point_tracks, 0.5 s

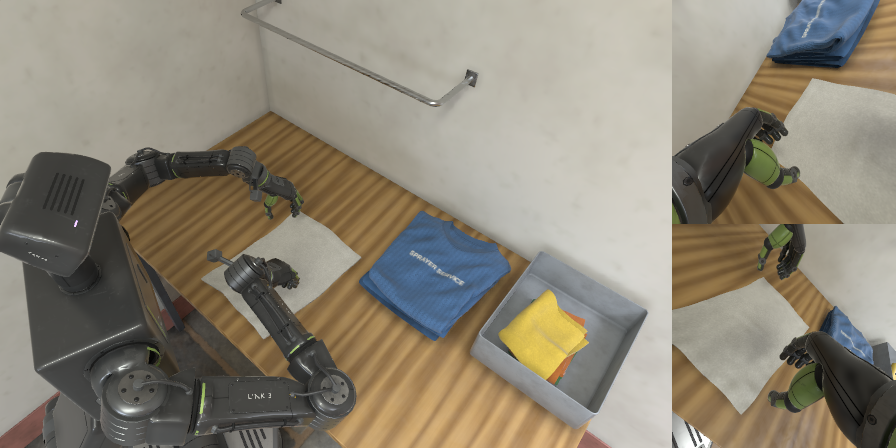R -158 167 1149, -6 69 72, 50 -61 62, 52, tips 15 13 124, 21 80 126, 4 80 126, -13 81 122, -27 83 109. L -154 -29 1322, -9 68 73, -95 15 -26, 52, tips 15 -13 124, 21 -80 125, 4 -81 125, -13 -81 121, -27 -83 109. Base. Camera 1924, 0 -65 -76
0: (269.5, 259.6, 1.062)
1: (263.2, 300.0, 1.127)
2: (280.1, 279.9, 1.171)
3: (0.015, 0.013, 0.124)
4: (0.021, 0.080, 0.126)
5: (0.004, 0.080, 0.126)
6: (-0.013, 0.081, 0.122)
7: (-0.027, 0.083, 0.109)
10: (282.0, 182.1, 1.234)
11: (269.2, 214.7, 1.313)
12: (293.9, 211.2, 1.331)
13: (0.015, -0.013, 0.124)
14: (0.021, -0.080, 0.125)
15: (0.004, -0.081, 0.125)
16: (-0.013, -0.081, 0.121)
17: (-0.027, -0.083, 0.109)
base: (0.000, 0.000, 0.000)

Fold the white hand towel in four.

0: (254.2, 256.0, 1.081)
1: (254.8, 297.7, 1.144)
2: (263.6, 274.0, 1.194)
3: (0.015, 0.012, 0.124)
4: (0.021, 0.081, 0.126)
5: (0.004, 0.081, 0.126)
6: (-0.013, 0.082, 0.122)
7: (-0.028, 0.085, 0.109)
10: (293.5, 183.3, 1.244)
11: (280.9, 212.7, 1.332)
12: (306.7, 213.8, 1.336)
13: (0.015, -0.012, 0.124)
14: (0.021, -0.082, 0.125)
15: (0.004, -0.082, 0.125)
16: (-0.013, -0.082, 0.121)
17: (-0.027, -0.084, 0.109)
